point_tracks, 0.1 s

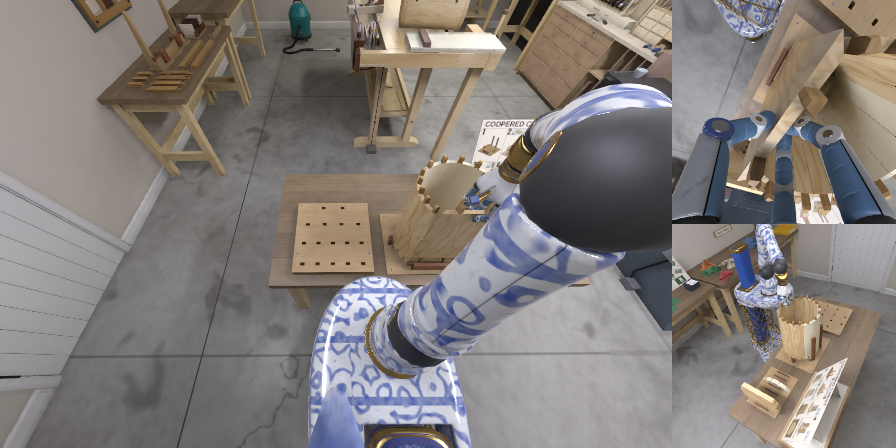R 375 -32 609, -1 50 87, -2 -87 50, 5, tips 0 -19 146, 3 4 145, -7 4 144. Base. Head 0 58. Camera 861, 0 -53 -85
0: (501.7, 182.2, 0.505)
1: (474.3, 215.2, 0.603)
2: (471.3, 207.4, 0.615)
3: (0.000, -0.019, 0.146)
4: (0.003, 0.004, 0.145)
5: (-0.007, 0.004, 0.144)
base: (0.000, 0.000, 0.000)
head: (0.001, 1.013)

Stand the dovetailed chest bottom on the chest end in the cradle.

0: (501.2, 182.7, 0.507)
1: (474.9, 218.0, 0.600)
2: (470.1, 205.5, 0.621)
3: (0.000, 0.006, 0.131)
4: (-0.023, -0.013, 0.120)
5: (0.020, -0.011, 0.122)
